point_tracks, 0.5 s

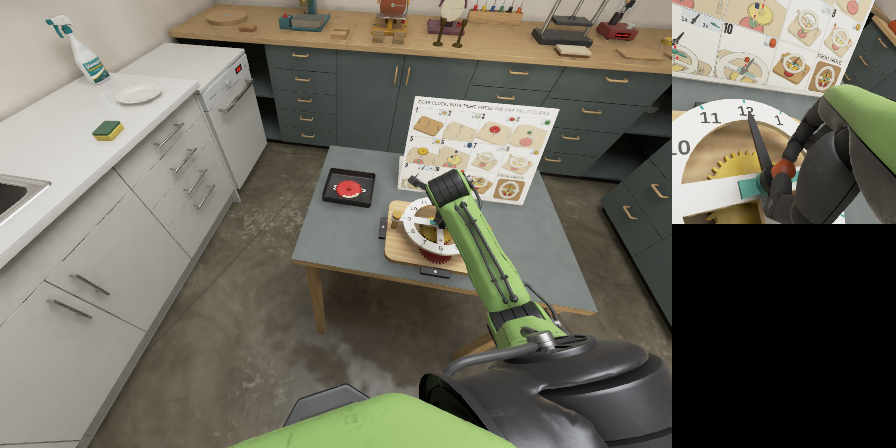R 304 -19 737, 3 59 80, 76 -53 37, 5, tips 18 32 107, 18 60 108, 6 45 63, -10 43 56. Base. Camera 669, 0 -61 -79
0: (457.8, 186.1, 0.640)
1: (440.1, 218.6, 0.732)
2: (445.6, 213.9, 0.741)
3: (0.018, 0.032, 0.107)
4: (0.018, 0.060, 0.108)
5: (0.006, 0.045, 0.063)
6: (-0.010, 0.043, 0.056)
base: (0.000, 0.000, 0.000)

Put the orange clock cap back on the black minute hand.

0: (456.0, 189.0, 0.648)
1: (439.4, 220.4, 0.741)
2: (443.6, 216.6, 0.748)
3: (0.017, 0.038, 0.104)
4: (0.020, 0.051, 0.102)
5: (0.006, 0.046, 0.062)
6: (-0.010, 0.043, 0.055)
